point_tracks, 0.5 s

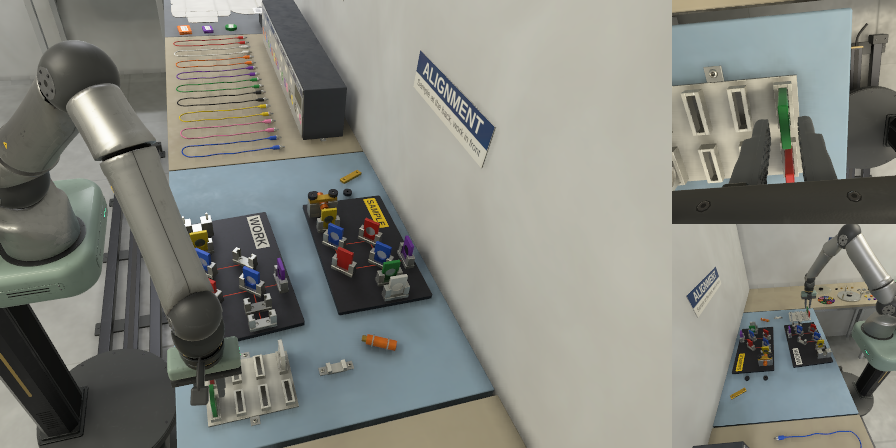R -220 295 837, -7 74 67, -96 13 -24, 22. Base. Camera 869, 7 -74 -67
0: (202.4, 352.2, 0.757)
1: (222.5, 387.5, 0.842)
2: (198.3, 392.5, 0.832)
base: (0.000, 0.000, 0.000)

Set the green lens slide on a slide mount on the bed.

0: (203.6, 357.6, 0.769)
1: (223.3, 392.0, 0.854)
2: (199.5, 397.0, 0.844)
